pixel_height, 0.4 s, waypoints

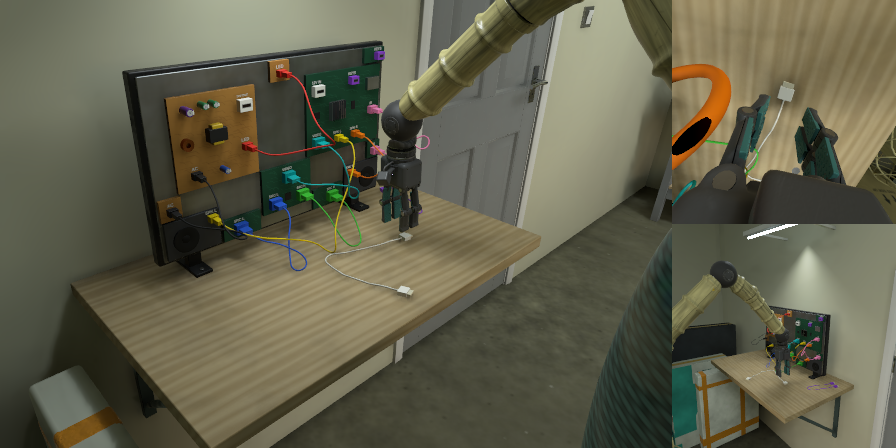R 154 524 1077, 5 100 4, 59 0 -81, 47. Camera 589, 1 45 89, 100 -1 0

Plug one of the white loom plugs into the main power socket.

R398223046501500500500
